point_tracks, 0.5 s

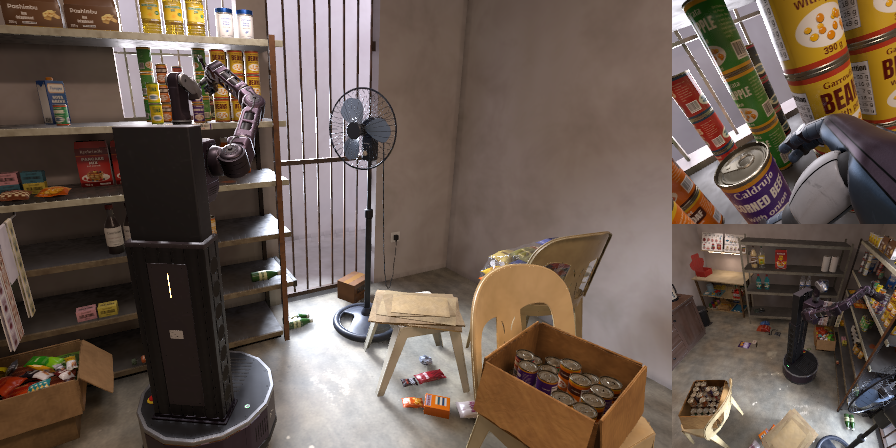R -618 -615 1790, -83 36 43, 34 -29 90, 67, tips 12 0 105, 20 80 106, 5 79 106, -8 34 55, -18 33 50. Base. Camera 1348, -1 -95 -30
0: (217.9, 74.4, 1.739)
1: (193.1, 87.9, 1.751)
2: (205.4, 88.2, 1.829)
3: (0.012, 0.000, 0.105)
4: (0.020, 0.080, 0.106)
5: (0.005, 0.079, 0.106)
6: (-0.008, 0.034, 0.055)
7: (-0.018, 0.033, 0.050)
base: (0.000, 0.000, 0.000)

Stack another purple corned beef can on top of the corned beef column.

0: (233.9, 70.7, 1.686)
1: (207.8, 84.6, 1.695)
2: (220.5, 85.2, 1.778)
3: (0.013, -0.003, 0.105)
4: (0.020, 0.082, 0.106)
5: (0.005, 0.081, 0.106)
7: (-0.017, 0.033, 0.050)
